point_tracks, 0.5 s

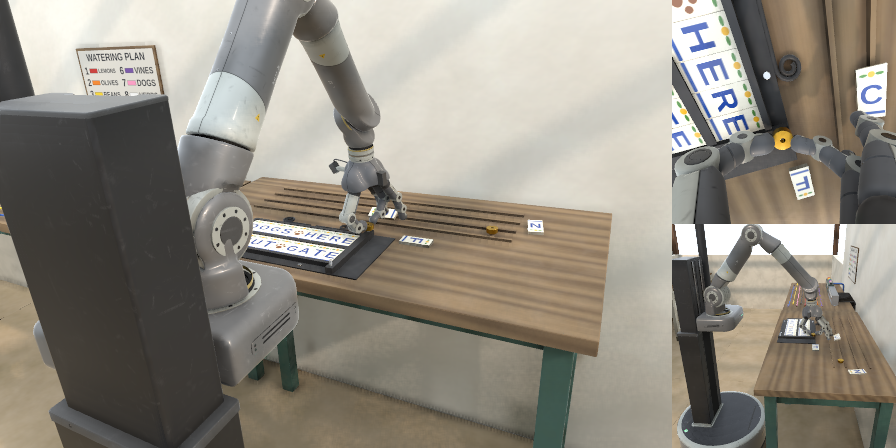R 81 3 1259, 12 88 46, 70 -41 59, 18, tips 0 -23 157, 30 95 176, 0 18 160, -30 94 176. Base. Camera 1382, -6 -92 -38
0: (363.1, 179.0, 1.204)
1: (362.7, 227.3, 1.248)
2: (373.0, 220.9, 1.270)
3: (0.000, -0.023, 0.157)
4: (0.030, 0.095, 0.176)
5: (0.000, 0.018, 0.160)
6: (-0.030, 0.094, 0.176)
base: (0.000, 0.000, 0.000)

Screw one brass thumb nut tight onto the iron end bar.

0: (360.6, 179.5, 1.215)
1: (363.4, 226.1, 1.263)
2: (372.9, 225.6, 1.256)
3: (0.000, -0.005, 0.146)
4: (0.030, 0.094, 0.176)
5: (0.000, -0.010, 0.143)
